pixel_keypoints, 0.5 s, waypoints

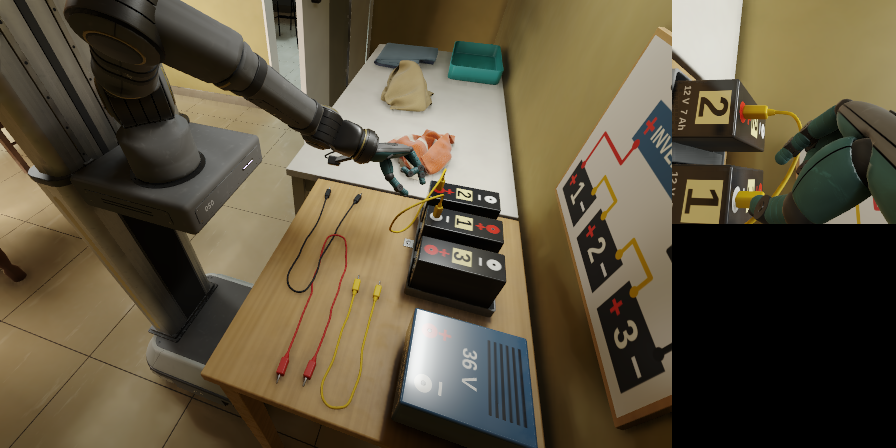R 155 -78 644, 52 83 21, 81 -56 19, 19, tips 12 17 104, 12 62 106, 6 36 61. Base. Camera 545, 2 -71 -71

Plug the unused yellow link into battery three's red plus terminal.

R546424309550506422572493401t499500501m500500500 B500500500
